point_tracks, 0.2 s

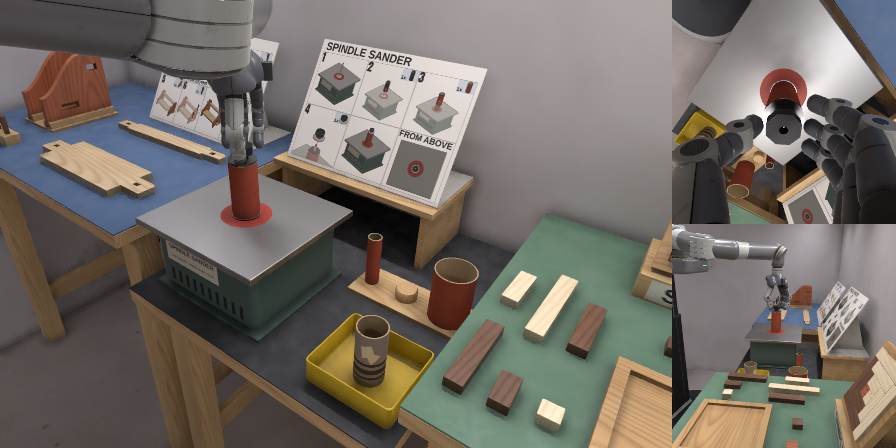R -178 -149 918, -3 85 53, -7 -53 84, 48, tips 0 -37 176, 30 34 178, 0 34 178, -30 35 178. Camera 1399, 3 -85 -53
0: (234.5, 78.6, 0.854)
1: (237.9, 150.6, 0.890)
2: (241.3, 136.2, 0.947)
3: (0.000, -0.037, 0.176)
4: (0.030, 0.034, 0.178)
5: (0.000, 0.034, 0.178)
6: (-0.030, 0.035, 0.178)

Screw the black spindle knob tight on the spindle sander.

0: (234.2, 78.7, 0.855)
1: (237.7, 150.6, 0.890)
2: (241.3, 136.4, 0.947)
3: (0.000, -0.036, 0.176)
4: (0.030, 0.033, 0.178)
6: (-0.030, 0.034, 0.178)
